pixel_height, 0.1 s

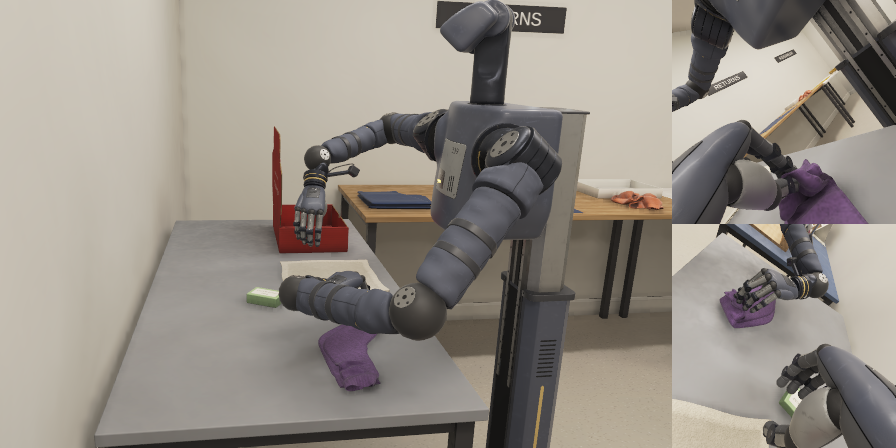R -38 433 1505, 0 100 0, -9 0 -100, 40, tips 15 19 124, 21 74 125, 4 75 126, -13 75 121, -28 76 110. L 81 528 1279, 43 77 47, -52 64 -57, 0, tips 17 -40 125, 23 -55 127, 8 -53 127, -12 -47 122, -28 -49 109. Base. Camera 586, 1 25 97, 100 -3 0

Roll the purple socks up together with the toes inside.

R315237153500500500501t500500500i500500500m500500500r500500500l500500500 L358315041507500492501t504457475i496526487m496515491r500500500l500500500
